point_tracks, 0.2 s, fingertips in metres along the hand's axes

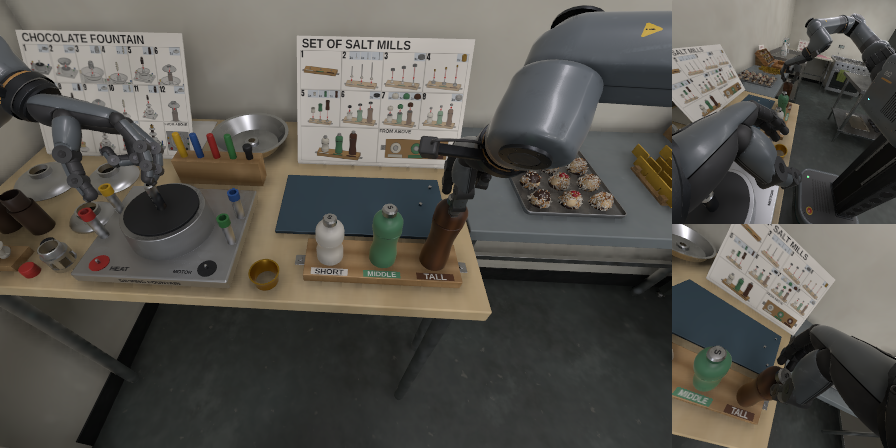R 185 -42 498, 0 66 75, 19 -74 65, 31, tips 16 23 123, 26 71 124, 6 70 124, -13 40 66. L -293 -57 428, 32 94 10, -90 33 -28, 56, tips 16 -10 124, 27 -83 125, 6 -83 124, -13 -40 67. Base. Head 0 49. Camera 1396, 0 -66 -75
0: (479.0, 128.7, 0.408)
1: (454.0, 207.8, 0.481)
2: (452.4, 185.7, 0.514)
3 thumb: (0.016, 0.023, 0.123)
4 index: (0.026, 0.071, 0.124)
5 middle: (0.006, 0.070, 0.124)
6 ring: (-0.013, 0.040, 0.066)
10: (82.8, 93.2, 0.416)
11: (86.2, 189.1, 0.417)
12: (147.9, 172.6, 0.439)
13 thumb: (0.016, -0.010, 0.124)
14 index: (0.027, -0.083, 0.125)
15 middle: (0.006, -0.083, 0.124)
16 ring: (-0.013, -0.040, 0.067)
base: (0.000, 0.000, 0.000)
head: (-0.002, 0.849)

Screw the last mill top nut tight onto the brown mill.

0: (481.3, 129.1, 0.407)
1: (461.9, 208.2, 0.481)
2: (447.6, 186.1, 0.514)
3 thumb: (0.016, 0.022, 0.123)
4 index: (0.026, 0.070, 0.124)
6 ring: (-0.013, 0.040, 0.067)
10: (82.9, 93.2, 0.417)
11: (86.4, 189.1, 0.418)
12: (147.9, 172.6, 0.439)
13 thumb: (0.017, -0.010, 0.124)
